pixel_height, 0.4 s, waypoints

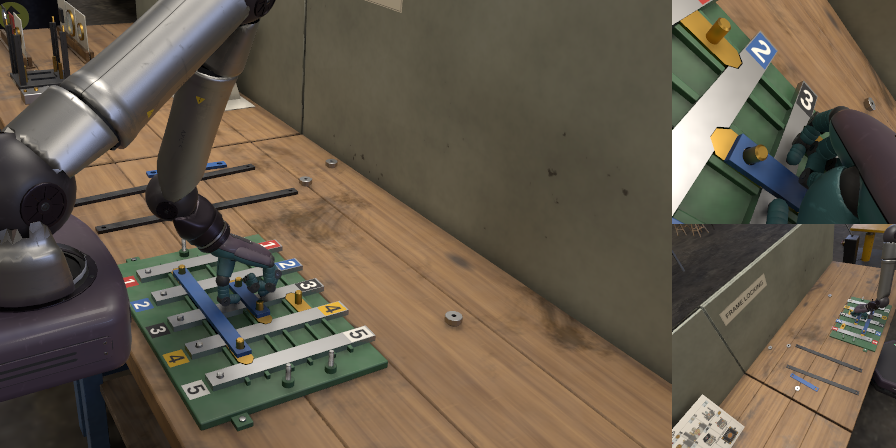R -108 680 1046, 10 98 -16, 86 0 50, 19, tips 17 23 106, 17 71 107, 6 43 74, -10 40 66, -21 39 59. Base. Camera 702, 2 45 89, 100 -5 0

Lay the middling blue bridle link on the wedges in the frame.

R249273076500500500501t500499500i500500500m500500499r500500500l500500500 B500500500
